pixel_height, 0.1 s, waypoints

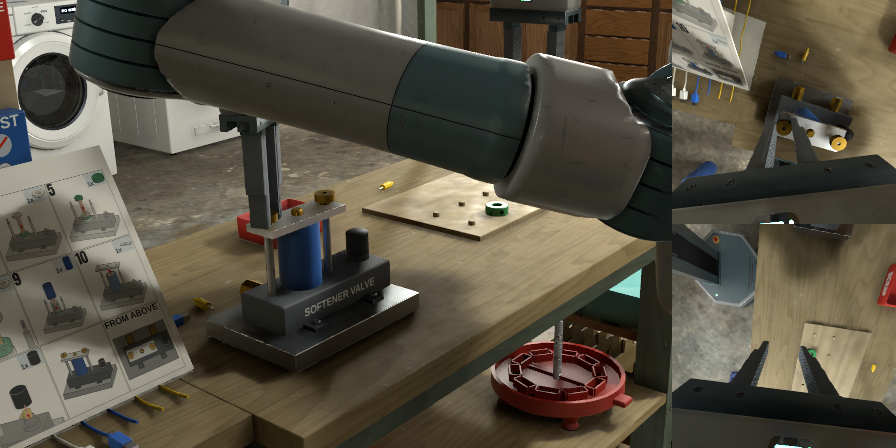R 287 299 1416, 0 100 0, -73 0 68, 56. L -102 361 1102, 0 100 0, 30 0 95, 27. Base. Camera 538, -1 32 95, 100 4 0

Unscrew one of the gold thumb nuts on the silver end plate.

R531099239500499500500 L266212177500424499490 B500500500
